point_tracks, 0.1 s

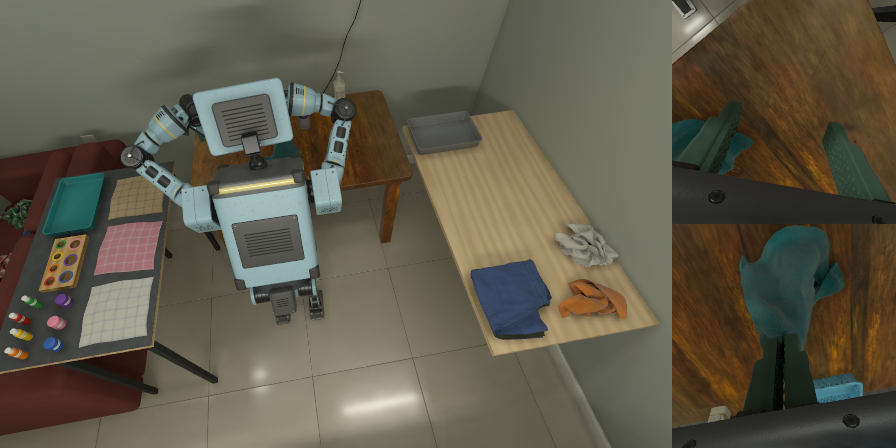R -270 -445 1631, -1 35 94, -99 15 -6, 4. L -596 -377 1634, 3 55 84, -79 -50 36, 68. Base. Camera 2207, -4 -55 -83
0: (272.5, 109.9, 1.518)
1: (279.2, 126.4, 1.631)
2: (274.1, 127.1, 1.630)
10: (197.2, 121.2, 1.534)
11: (200.4, 137.8, 1.650)
12: (212.8, 145.6, 1.619)
base: (0.000, 0.000, 0.000)

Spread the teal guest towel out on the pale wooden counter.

0: (272.2, 107.6, 1.506)
1: (278.6, 124.1, 1.619)
2: (274.3, 124.7, 1.618)
10: (196.5, 121.6, 1.533)
11: (200.1, 137.9, 1.649)
12: (211.8, 146.3, 1.616)
